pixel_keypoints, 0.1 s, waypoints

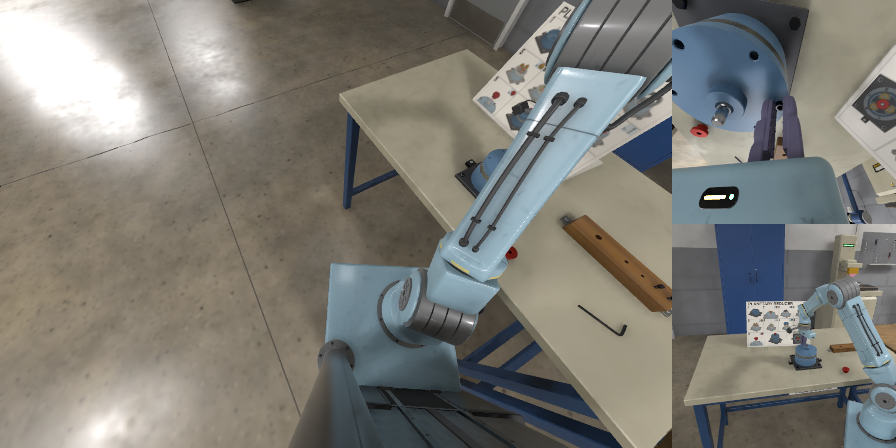R 520 -192 612, 0 42 91, 65 -69 32, 9. Camera 1429, 0 -43 -90

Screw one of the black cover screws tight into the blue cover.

R730340499685396506692396491
